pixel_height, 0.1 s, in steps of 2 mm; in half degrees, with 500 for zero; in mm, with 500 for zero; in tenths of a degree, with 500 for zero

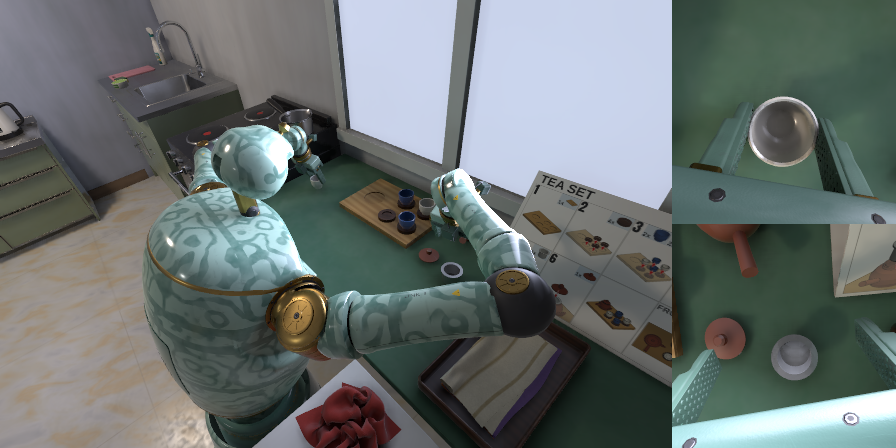R 243 612 629, 24 94 26, 73 0 -69, 110. L -154 686 1115, 25 94 24, 73 -2 -69, 50. Base. Camera 1519, -8 64 77, 99 12 0

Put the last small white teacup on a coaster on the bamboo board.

R459240453500500500500 L317173429499502501494 B500500500
